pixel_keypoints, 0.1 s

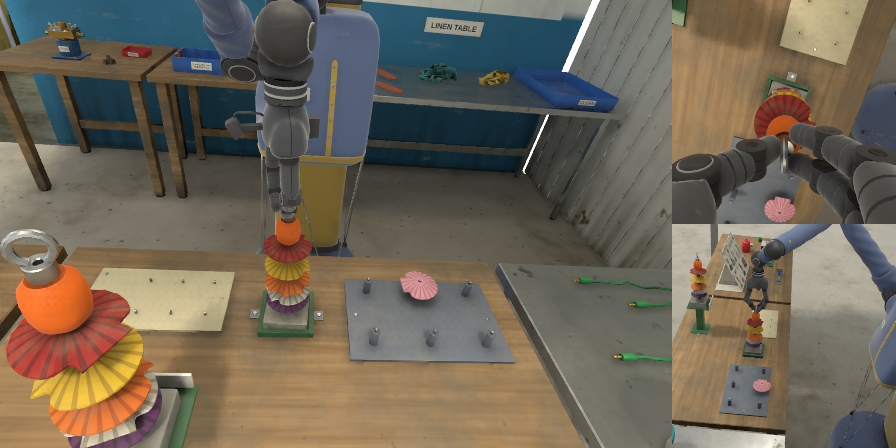R -85 -34 639, -8 80 60, -25 -60 76, 5, tips 0 -13 177, 15 14 178, -15 14 178. Base. Camera 655, 9 -80 -60

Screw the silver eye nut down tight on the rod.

R449372501449475501449463502t500499500i500496500m500501500 B500500500
